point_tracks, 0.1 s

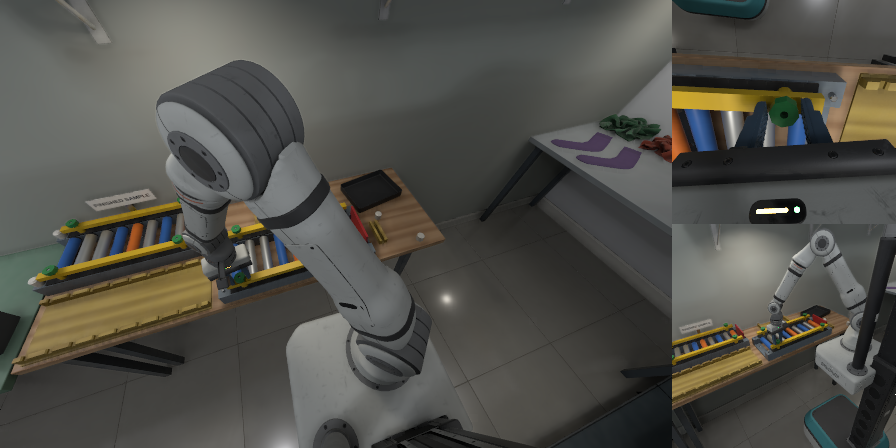R -289 160 683, 0 61 79, -89 36 -28, 37. Base. Camera 740, 0 -61 -79
0: (223.1, 256.5, 0.589)
1: (248.1, 272.5, 0.691)
2: (229.0, 280.5, 0.675)
base: (0.000, 0.000, 0.000)

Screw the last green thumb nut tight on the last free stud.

0: (223.1, 256.3, 0.588)
1: (245.8, 272.7, 0.690)
2: (231.5, 279.9, 0.676)
base: (0.000, 0.000, 0.001)
